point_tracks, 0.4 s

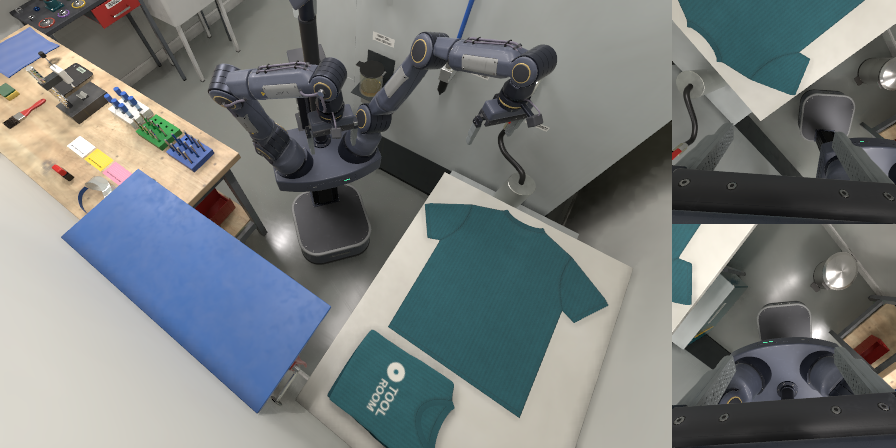R -9 -229 887, 3 42 91, -97 24 -8, 110. L 438 -253 876, 3 42 91, -97 22 -7, 110. Base. Camera 2055, -3 -42 -91
0: (329.9, 112.9, 0.778)
1: (353.5, 138.9, 0.892)
2: (309.9, 148.8, 0.882)
10: (509.1, 101.7, 0.767)
11: (467.1, 138.8, 0.871)
12: (510.0, 129.9, 0.880)
base: (0.000, 0.000, 0.000)

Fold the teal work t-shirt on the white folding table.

10: (504.6, 103.5, 0.765)
11: (462.7, 139.7, 0.870)
12: (506.4, 132.2, 0.877)
base: (0.012, -0.002, 0.036)
